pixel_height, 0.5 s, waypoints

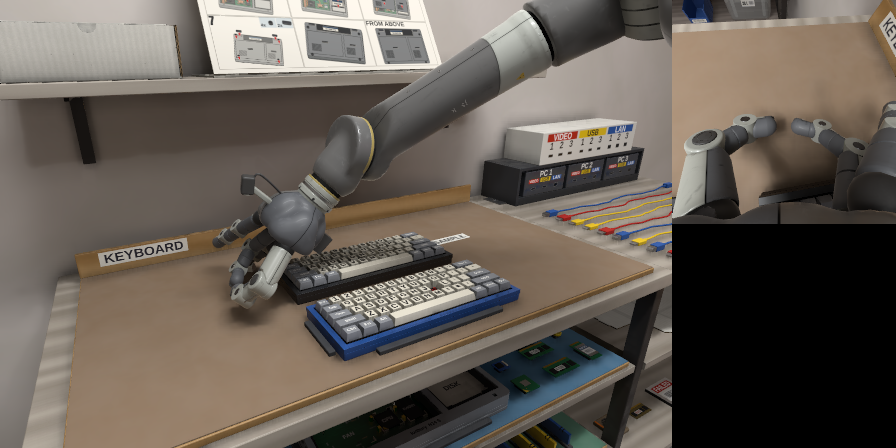R -157 309 565, -68 71 -20, -29 -1 96, 17, tips 0 -22 158, 30 124 157, 0 19 160, -30 127 154. Base. Camera 352, -1 35 94, 100 2 0

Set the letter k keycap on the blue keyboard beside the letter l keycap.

R220320042499500500500t500500500i500501500m500500500r500501499 B500500500
